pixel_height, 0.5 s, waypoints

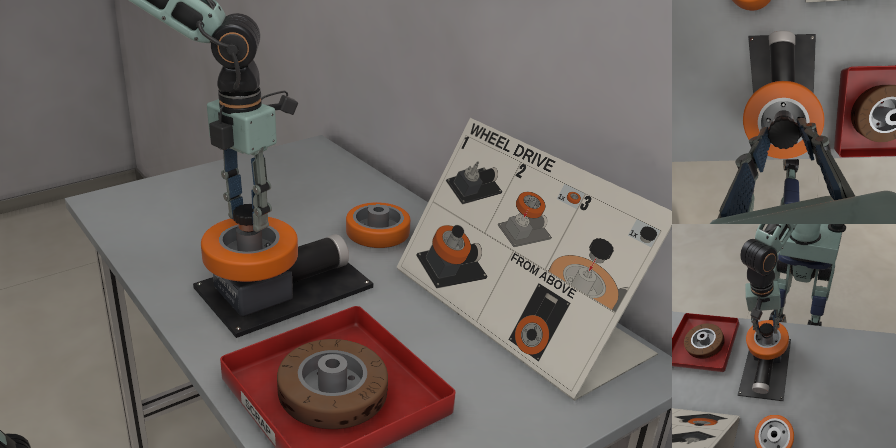R -141 606 1110, 1 100 0, 73 0 -69, 48. Base. Camera 779, 0 49 87, 100 0 0

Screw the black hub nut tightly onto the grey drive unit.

R247209173500499500511 B500500500
